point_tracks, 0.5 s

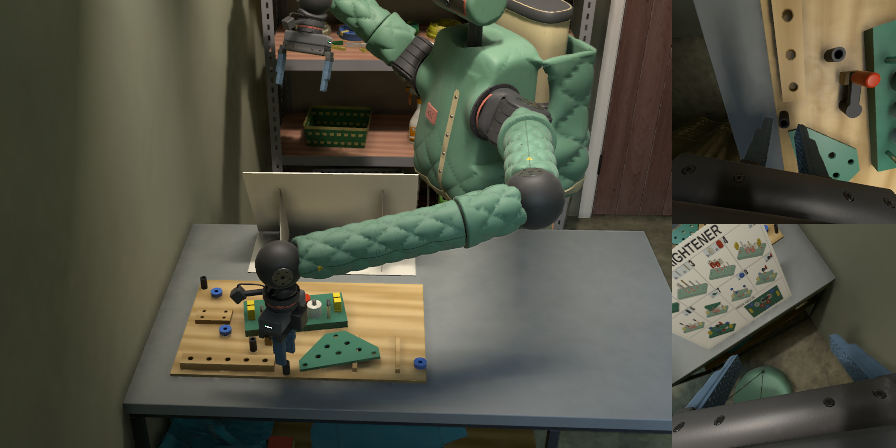R -85 -346 2092, -16 98 14, -91 -20 35, 110. L -98 249 1647, 2 85 53, 39 -50 78, 29. Base. Camera 1140, -2 -85 -53
0: (308.0, 32.8, 2.074)
1: (324.5, 85.9, 2.069)
2: (276.9, 78.3, 2.115)
10: (281.0, 302.5, 1.583)
11: (289.7, 344.3, 1.666)
12: (278.7, 359.6, 1.628)
base: (0.000, 0.000, 0.000)

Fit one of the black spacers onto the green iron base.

0: (308.0, 32.8, 2.074)
1: (324.5, 85.9, 2.069)
2: (276.9, 78.3, 2.114)
10: (281.5, 311.9, 1.596)
11: (290.1, 353.0, 1.678)
12: (279.2, 368.4, 1.641)
